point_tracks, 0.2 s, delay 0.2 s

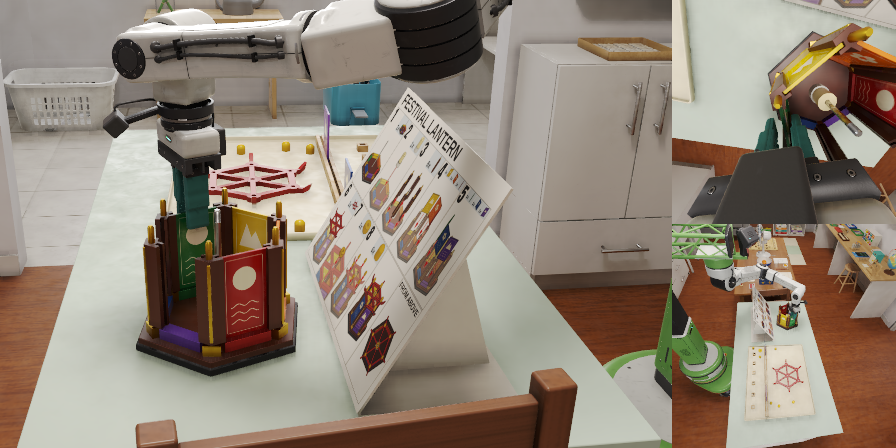R -188 -13 1092, -1 92 40, 52 34 -78, 22. Base. Camera 557, 2 -92 -39
0: (186.0, 125.1, 1.045)
1: (185.6, 208.1, 1.109)
2: (197.9, 218.7, 1.076)
base: (0.000, 0.000, 0.000)

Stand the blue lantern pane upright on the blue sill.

0: (185.9, 112.0, 1.039)
1: (185.5, 196.1, 1.103)
2: (197.8, 206.5, 1.070)
